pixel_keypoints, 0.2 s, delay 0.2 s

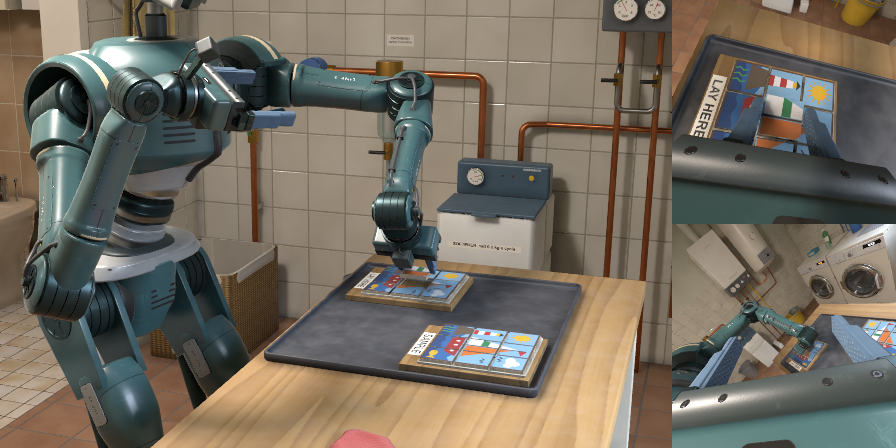R -102 -184 1505, 79 -6 61, 53 58 -62, 110. L 150 75 1921, 25 47 85, 94 9 -33, 49. Base. Camera 1426, 0 -97 -26

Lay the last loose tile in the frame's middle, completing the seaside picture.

R358308500 L566525503595571503562565502 B500500500
